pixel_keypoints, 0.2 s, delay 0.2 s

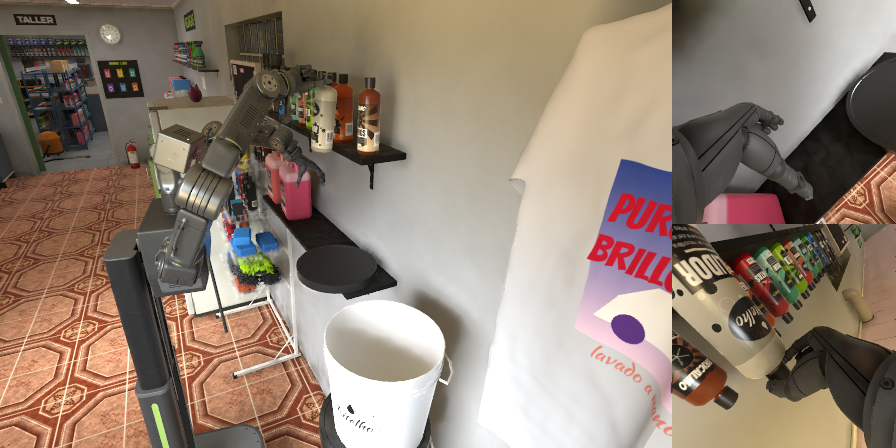R -28 -383 1032, 96 -22 17, -25 -40 88, 14, tips 15 21 104, 14 57 105, 5 38 53, -9 35 47, -18 35 43. L -98 -150 1462, 0 91 42, -97 11 -23, 81, tips 13 10 103, 18 -89 104, 3 -89 105, -11 -90 102, -24 -88 86. Camera 714, 0 -91 -42

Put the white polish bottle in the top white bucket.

R457318445505313430504311420t498520494i501481493m500500500r500500500l500500500 L473393500461441500487438500
